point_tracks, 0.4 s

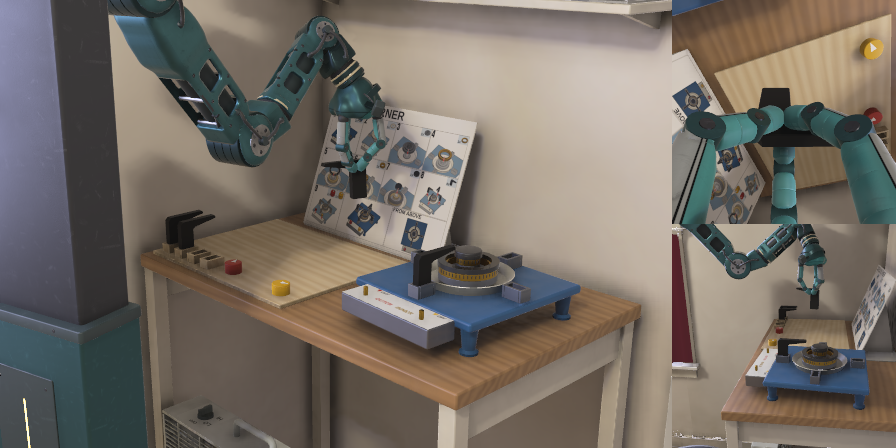R 36 -111 1757, 0 95 30, -100 -3 9, 9, tips 0 -9 149, 7 4 151, -19 11 153. Base. Camera 646, 0 -96 -29
0: (354.9, 99.3, 1.721)
1: (362.2, 163.6, 1.755)
2: (346.7, 163.2, 1.758)
3: (0.000, -0.009, 0.149)
4: (0.007, 0.004, 0.151)
5: (-0.019, 0.011, 0.153)
base: (0.000, 0.000, 0.000)

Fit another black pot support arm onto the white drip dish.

0: (355.0, 122.6, 1.734)
1: (359.9, 185.9, 1.768)
2: (349.3, 185.6, 1.770)
3: (0.000, -0.005, 0.147)
4: (-0.002, -0.001, 0.145)
5: (-0.005, 0.003, 0.146)
